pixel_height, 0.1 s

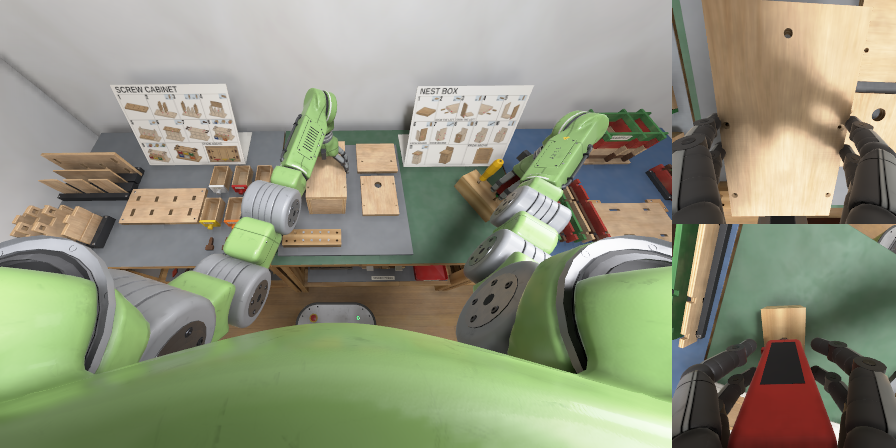R 588 651 433, 0 100 -1, -90 0 -45, 60, tips 19 -38 147, 18 38 146, -18 38 146, -18 -38 146. L -36 652 528, 3 100 4, 100 -3 2, 126, tips 19 75 146, 18 -74 146, -18 -75 145, -18 75 146. Base. Head 0 65. Camera 790, 0 91 42, 100 0 0

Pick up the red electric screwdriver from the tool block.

R506188137500500500501t500500500i500500500m500501500r500500500 L325166138500500500492t499452504i501574497m501576497r501427498 B500500500
